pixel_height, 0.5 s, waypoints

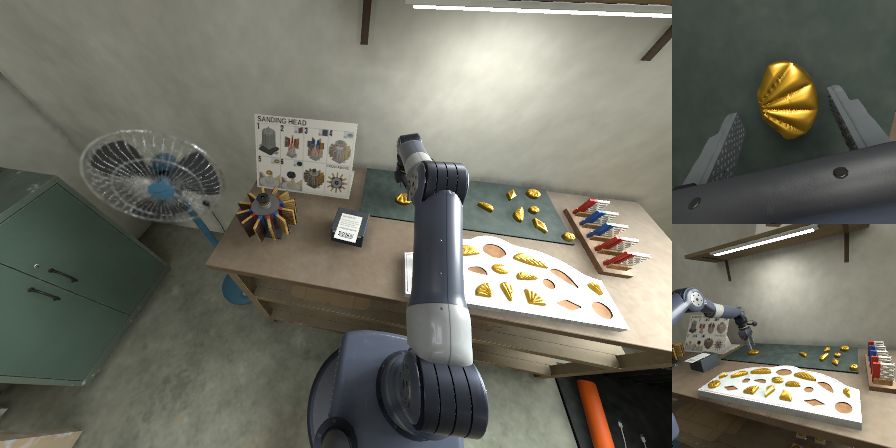R 289 645 671, 21 98 4, 17 0 -99, 72. Base. Camera 707, 0 79 61, 100 0 0

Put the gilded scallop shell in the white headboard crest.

R406191062500500500500 B500500500
